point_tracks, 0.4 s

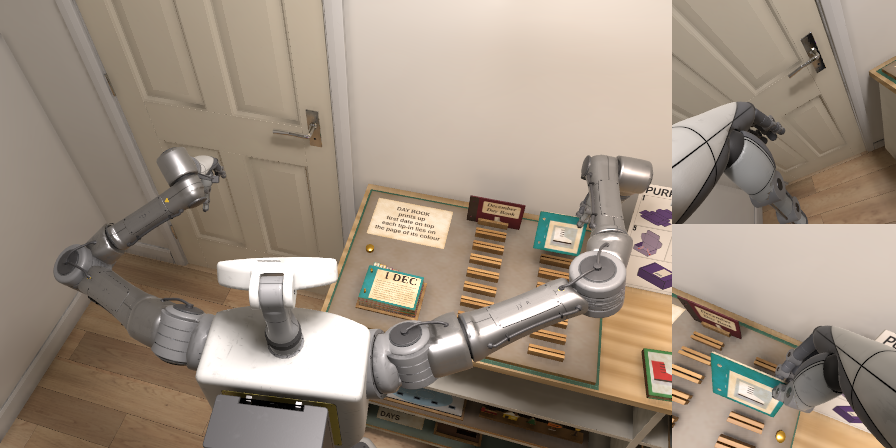R 638 -6 1604, -28 79 55, 37 -45 82, 0, tips 18 45 134, 26 58 135, 7 58 135, -11 57 129. L -332 -92 1686, 6 63 78, -15 77 -61, 104, tips 9 10 133, 25 -112 135, 7 -113 135, -11 -113 131. Base. Camera 1523, -6 -63 -78
0: (604.7, 182.8, 1.538)
1: (580.6, 222.5, 1.596)
2: (581.0, 219.1, 1.613)
3: (0.018, 0.045, 0.134)
4: (0.026, 0.058, 0.135)
5: (0.007, 0.058, 0.135)
6: (-0.011, 0.057, 0.129)
10: (203.3, 158.1, 1.592)
11: (206.9, 206.5, 1.648)
12: (219.3, 172.9, 1.724)
13: (0.009, 0.010, 0.133)
14: (0.025, -0.112, 0.135)
15: (0.007, -0.113, 0.135)
16: (-0.011, -0.113, 0.131)
base: (0.000, 0.000, 0.000)

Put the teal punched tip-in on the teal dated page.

0: (574.5, 170.3, 1.552)
1: (553.0, 213.5, 1.583)
2: (553.5, 212.0, 1.601)
3: (0.019, 0.064, 0.126)
4: (0.023, 0.046, 0.130)
5: (0.006, 0.052, 0.133)
6: (-0.011, 0.057, 0.130)
10: (202.8, 158.2, 1.592)
11: (206.6, 206.6, 1.648)
12: (218.9, 173.0, 1.723)
